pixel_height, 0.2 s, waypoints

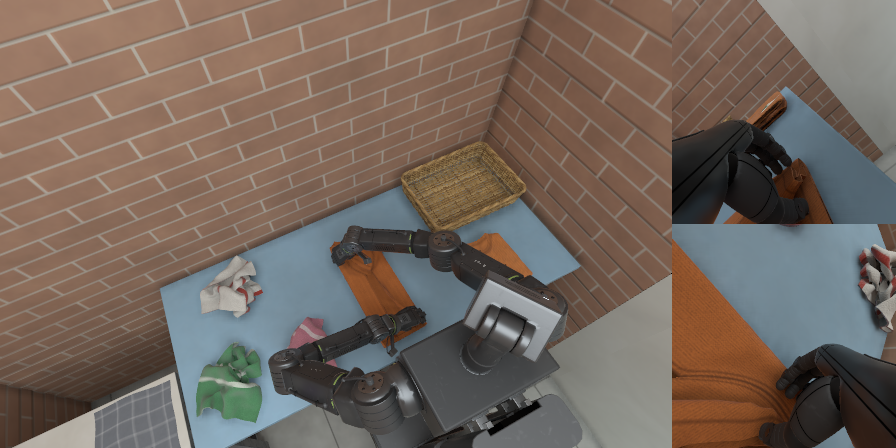R -52 1295 645, 25 88 39, -87 39 -31, 35, tips 13 16 104, 18 63 105, 3 63 105, -10 64 102, -23 65 92. L 174 1303 392, 31 94 14, -85 34 -40, 35, tips 13 -16 104, 17 -63 105, 3 -63 105, -11 -64 102, -23 -65 92. Base. Camera 1328, -6 85 52, 100 7 0

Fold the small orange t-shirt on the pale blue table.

R343259035492501512501t500499500i500500500m500500500r500501500l500500500 L410326025496500510501t500501500i500500500m500500500r500499500l500499500 B500500500
